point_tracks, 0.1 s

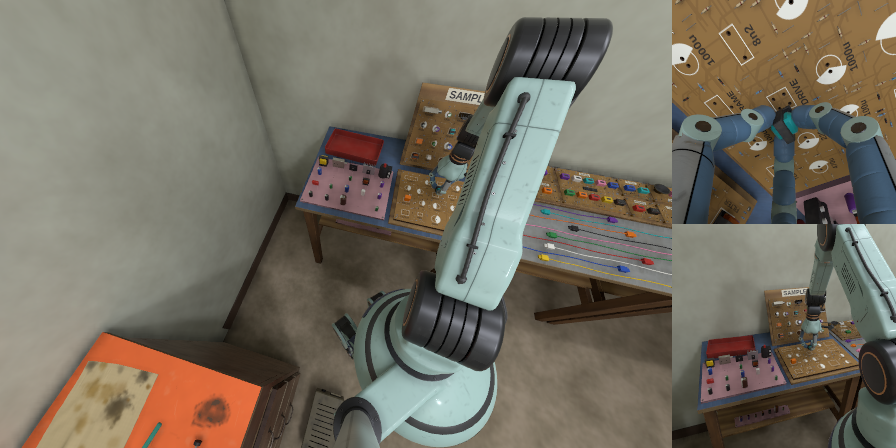R 390 -137 848, -1 48 88, -97 22 -13, 16, tips 0 -16 146, 14 8 146, -13 8 146. Base. Head -32 61. Camera 728, 0 -48 -87
0: (452.8, 164.3, 0.743)
1: (442.2, 186.0, 0.850)
2: (433.8, 187.9, 0.845)
3: (0.000, -0.016, 0.146)
4: (0.014, 0.008, 0.146)
5: (-0.013, 0.008, 0.146)
base: (0.000, 0.000, 0.000)
head: (-0.557, 1.065)

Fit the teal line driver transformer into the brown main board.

0: (452.7, 165.6, 0.748)
1: (440.7, 187.3, 0.854)
2: (435.7, 188.5, 0.852)
3: (0.000, -0.008, 0.142)
4: (0.001, 0.000, 0.139)
5: (-0.002, 0.002, 0.139)
head: (-0.557, 1.063)
